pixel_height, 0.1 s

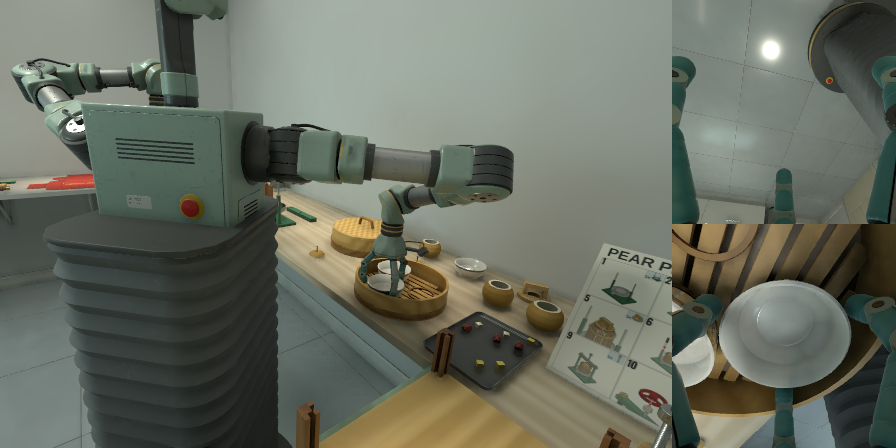R 164 433 825, 0 100 0, -79 0 -62, 107, tips 0 -62 147, 53 31 147, -53 31 147. L -543 139 1063, 0 100 0, 99 0 -15, 142, tips 0 82 147, 71 -41 147, -71 -41 147. Base. Camera 490, 2 30 95, 100 -5 0

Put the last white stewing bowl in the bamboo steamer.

R385281061500500500501t500500500i500500500m500500500 L165155351 B500500500
